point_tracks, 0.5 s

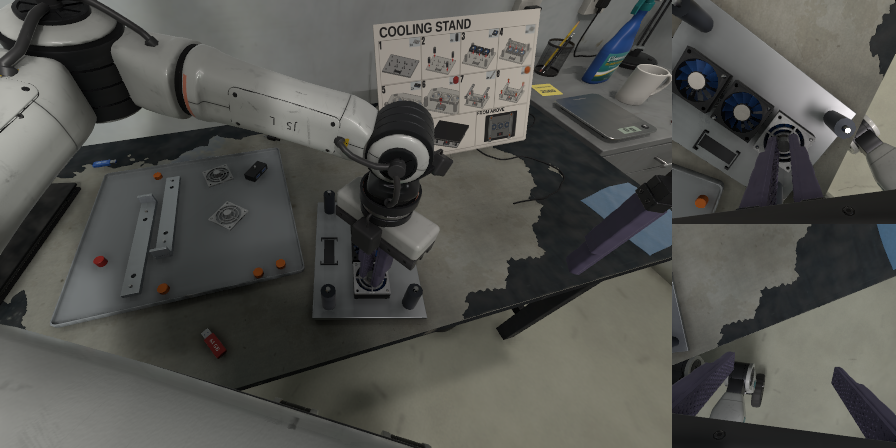R 366 60 337, 0 62 78, 97 20 -16, 128. L 60 84 474, -1 63 78, 71 55 -44, 14. Base. Head 15 52. Camera 469, 0 -62 -78
0: (760.0, 206.0, 0.243)
1: (573.2, 259.6, 0.348)
2: (714.1, 287.4, 0.325)
10: (380.3, 229.3, 0.381)
11: (378.8, 279.1, 0.467)
12: (363.2, 266.3, 0.482)
base: (0.000, 0.000, 0.000)
head: (0.253, 0.901)

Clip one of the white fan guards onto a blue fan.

0: (758.6, 206.0, 0.244)
1: (572.8, 259.5, 0.349)
2: (713.3, 287.3, 0.326)
10: (378.8, 236.8, 0.394)
11: (374.4, 281.3, 0.483)
12: (365.5, 274.0, 0.492)
head: (0.252, 0.900)
